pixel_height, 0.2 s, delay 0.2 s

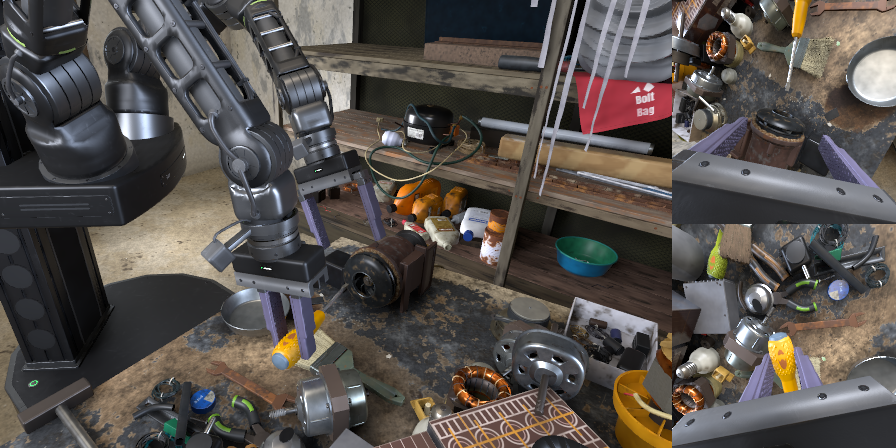R -49 406 437, 14 99 -8, -88 16 44, 31. L 31 361 658, 33 90 -29, -78 44 45, 110. Camera 496, 1 45 89, 100 -2 0

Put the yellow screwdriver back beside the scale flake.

R330341115505453516469 L348230138496459518494
